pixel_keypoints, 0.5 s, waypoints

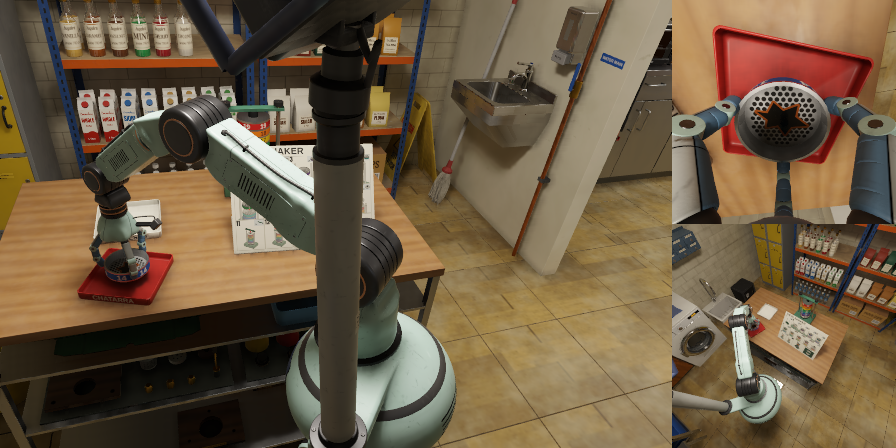R -534 95 1223, -7 82 57, -39 50 -77, 99, tips 0 -60 147, 49 28 147, -49 27 146. Base. Camera 879, 8 -82 -57

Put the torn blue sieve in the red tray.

R284510513307549507277584517t499517499i479489498m522486497 B500500500
